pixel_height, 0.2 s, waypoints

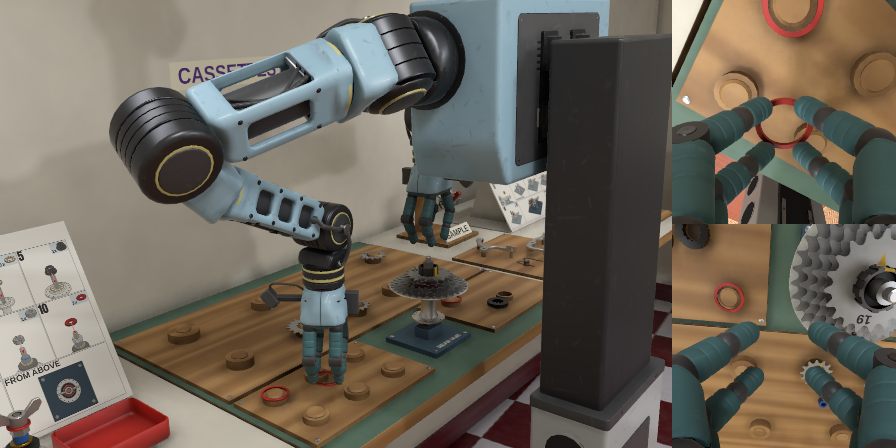R 159 365 1228, 0 100 0, -59 0 -81, 32, tips 19 -24 130, 19 24 130, -19 24 130, -19 -23 130. L -31 474 918, 0 100 0, 12 0 99, 14, tips 20 14 131, 19 -16 131, -19 -15 131, -19 14 131. Base. Camera 530, -1 27 96, 100 4 0

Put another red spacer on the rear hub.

R441250119501500500499t500499501i500501501m500501501r500499501 L344335083500500500486t499493497i500514494m500513494r500486494 B500500500
